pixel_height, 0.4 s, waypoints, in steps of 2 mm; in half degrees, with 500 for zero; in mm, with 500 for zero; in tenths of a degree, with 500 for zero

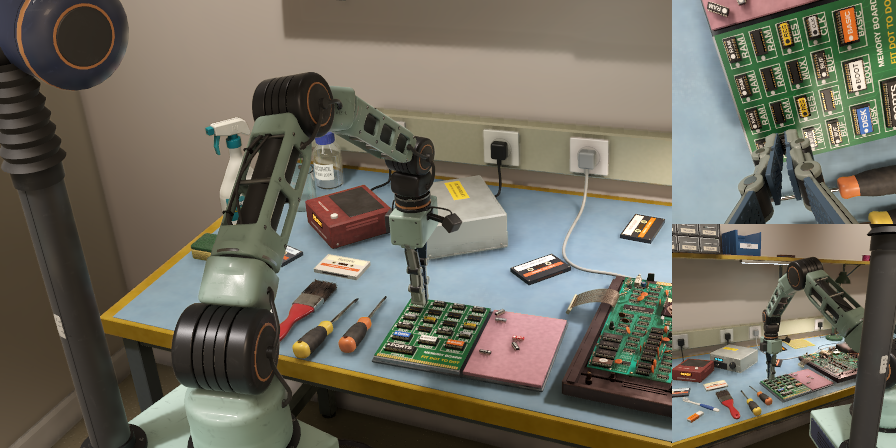R 59 937 1487, 0 100 -1, -40 -1 -92, 6. Base. Camera 1815, -5 46 89, 99 10 0

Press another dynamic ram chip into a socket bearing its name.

R415295435500502500494 B500500500
